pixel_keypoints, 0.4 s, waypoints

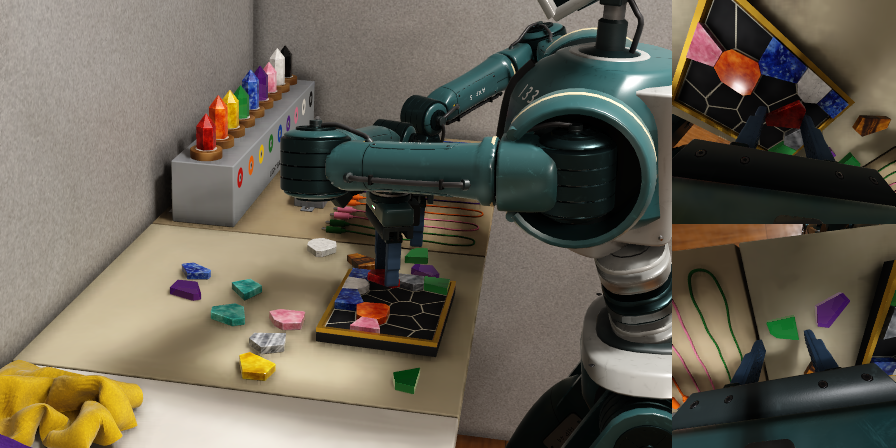R 139 15 1857, -3 93 36, -6 35 -93, 55. L 79 73 1664, -2 94 35, -21 -35 91, 49. Base. Camera 715, 3 -94 -35

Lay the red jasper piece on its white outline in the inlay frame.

R582430504 L551472503544569501553592504
